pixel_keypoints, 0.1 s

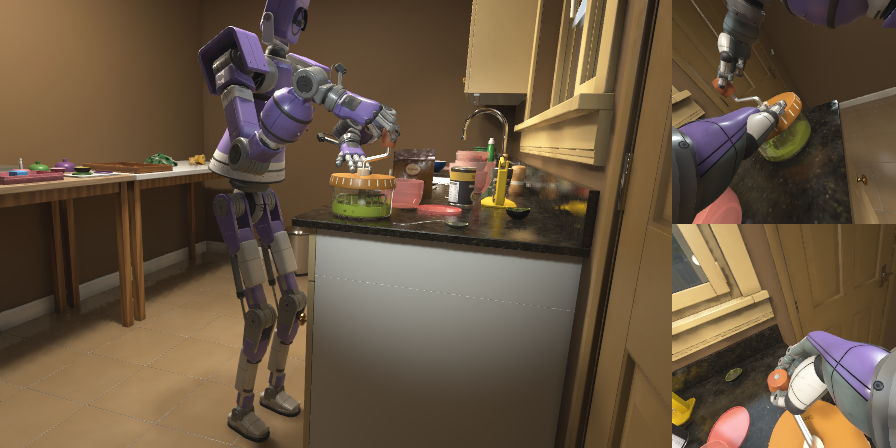R 125 -215 1057, 63 58 52, 52 19 -84, 26, tips 17 26 124, 26 66 126, 6 67 125, -10 43 56. L 32 -106 1223, -5 99 -9, -22 7 97, 30, tips 56 -104 74, 27 -143 97, 4 -154 101, -18 -145 97. Base. Camera 1099, 4 -98 -19

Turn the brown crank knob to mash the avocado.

R506307463534363459542364470t507541480i497486496m499477489r500500500 L514385499508450500512448512i500500500m498520517r500508509 B500500500
